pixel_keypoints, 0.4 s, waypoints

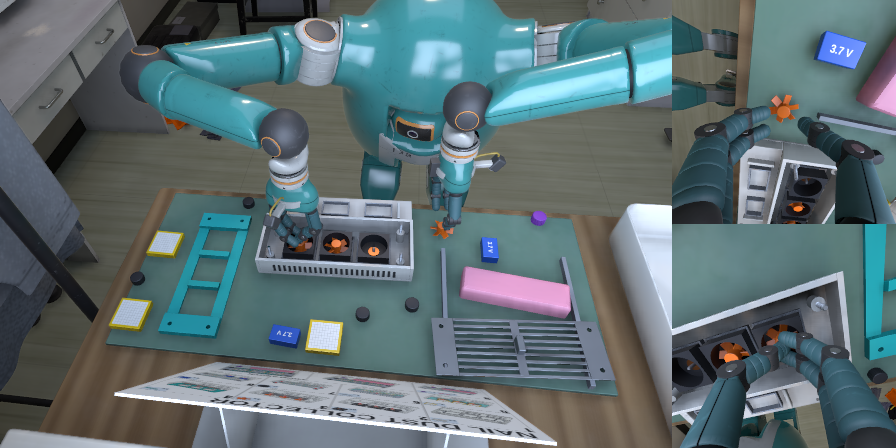R -69 23 863, 3 65 76, -94 -24 24, 0, tips 0 -2 143, 12 2 145, -12 2 145. L 201 -20 876, 3 65 76, 4 76 -65, 30, tips 0 24 145, 12 -23 146, -12 -23 146. Base. Camera 1519, -3 -65 -76

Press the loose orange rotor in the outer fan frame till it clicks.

R457458516467527514457523514t500524484i500481489m500479489 L617411499611499498605467502t500500500i500500500m500500500 B500500500
